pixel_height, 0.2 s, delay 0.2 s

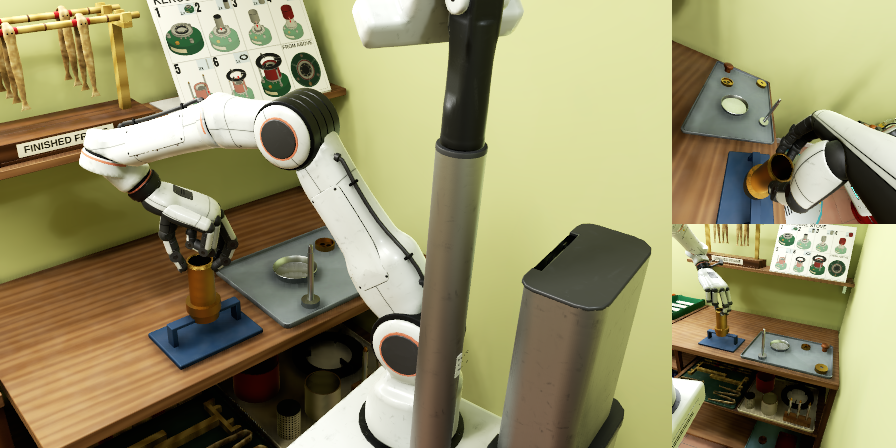R -262 735 1211, 2 100 3, 98 -3 20, 44, tips 21 33 176, 34 99 178, 9 98 178, -14 61 79, -31 60 72. Base. Camera 923, 1 47 88, 100 -2 0

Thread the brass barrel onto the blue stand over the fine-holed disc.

R198260187499584501485t502519496i499491498m500491497r500500499l501500500 B500500500
